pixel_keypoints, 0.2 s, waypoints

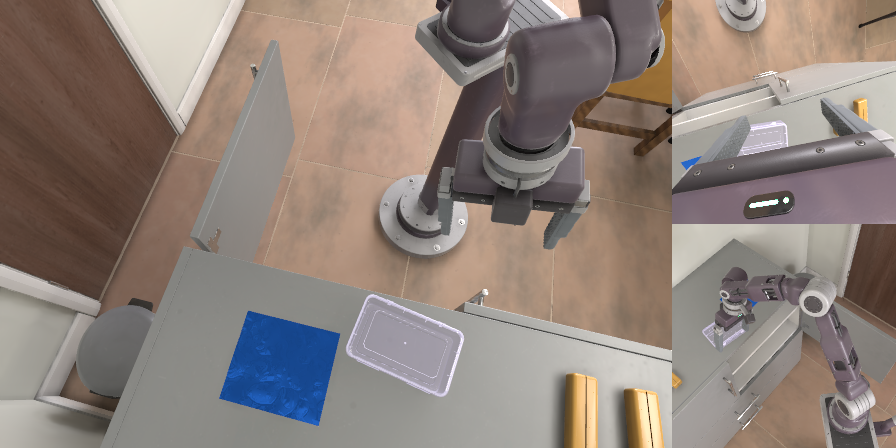R 201 7 500, 21 46 87, 95 13 -30, 110. Camera 1537, -1 -39 -92

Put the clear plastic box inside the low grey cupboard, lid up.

R650450521590528508698524519
